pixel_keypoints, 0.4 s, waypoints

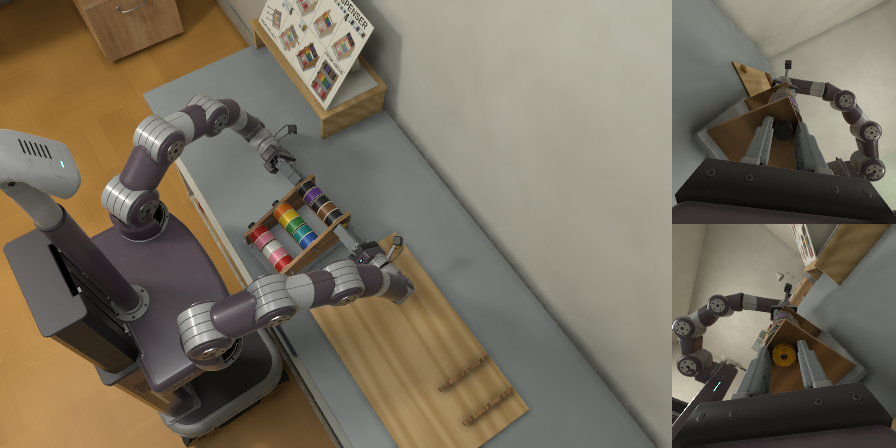R 22 15 1582, -64 -70 32, 52 -9 85, 38. L -104 -123 1644, 64 70 -31, -40 -4 -91, 32. Base. Camera 1548, 2 -43 -90

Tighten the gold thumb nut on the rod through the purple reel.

R536554500499516513515497487 L437393500465426503461444498 B500499500
